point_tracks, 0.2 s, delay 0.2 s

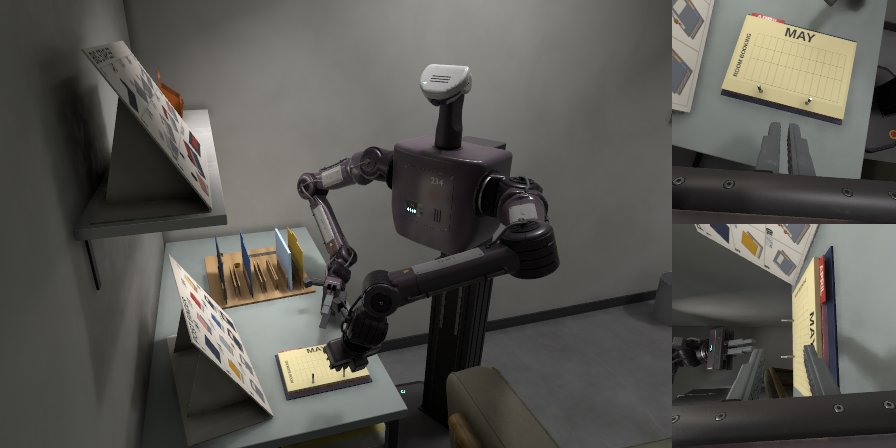R -33 267 1302, -19 51 -84, -12 83 54, 40. L 12 322 1054, -23 59 77, 90 -18 40, 7. Base. Camera 834, 0 -92 -40
0: (331.7, 290.3, 1.403)
1: (324.5, 309.5, 1.286)
2: (322.3, 324.8, 1.318)
10: (354.2, 342.9, 0.962)
11: (345.7, 361.7, 1.060)
12: (335.1, 365.3, 1.049)
base: (0.000, 0.000, 0.000)

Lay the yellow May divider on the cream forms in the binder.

0: (324.6, 267.4, 1.414)
1: (325.4, 289.3, 1.303)
2: (319.4, 300.9, 1.330)
10: (354.0, 343.1, 0.962)
11: (345.8, 361.7, 1.060)
12: (334.6, 365.5, 1.049)
